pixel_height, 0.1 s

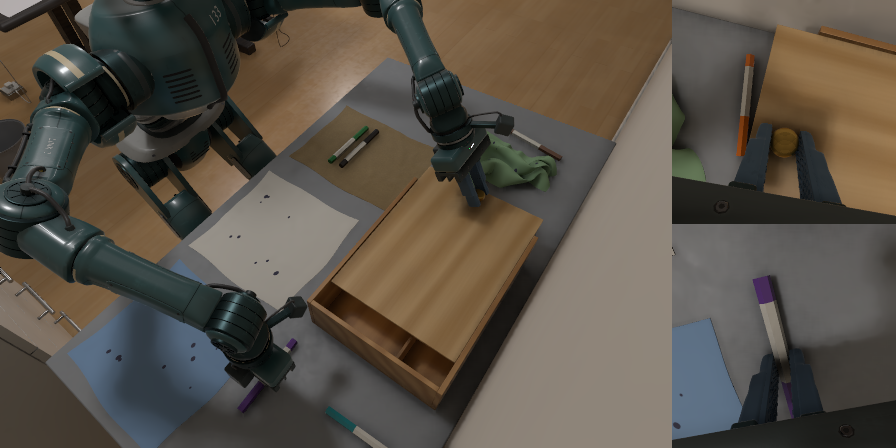R -158 725 233, 0 100 1, 82 1 -58, 12. L 220 639 525, 40 87 -30, -61 1 -80, 23. Base. Camera 739, -5 80 59, 100 6 0

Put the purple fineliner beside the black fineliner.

R266373014500500500497 L475196100500500500494 B500500500
